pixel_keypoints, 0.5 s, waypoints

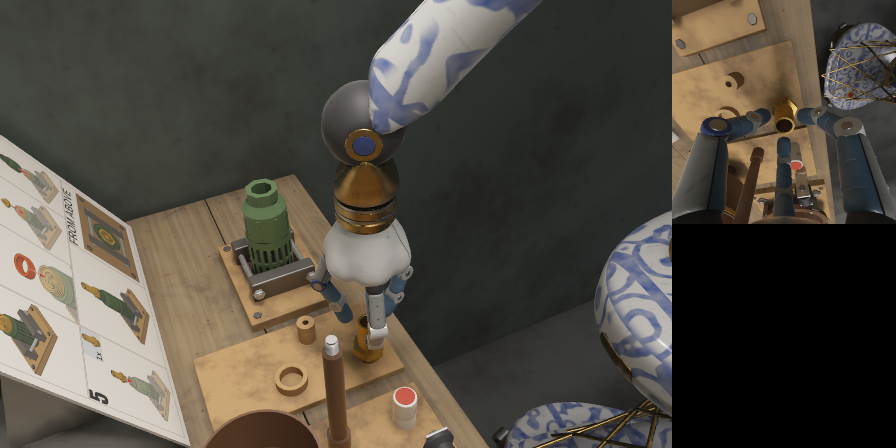R 36 107 664, 5 77 64, 93 19 -30, 36, tips 0 -26 147, 23 13 147, -23 13 147. Base. Camera 580, -5 -78 -63

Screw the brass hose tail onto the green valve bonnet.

R530536515509643513554660513i500500499m500500499 B500500500
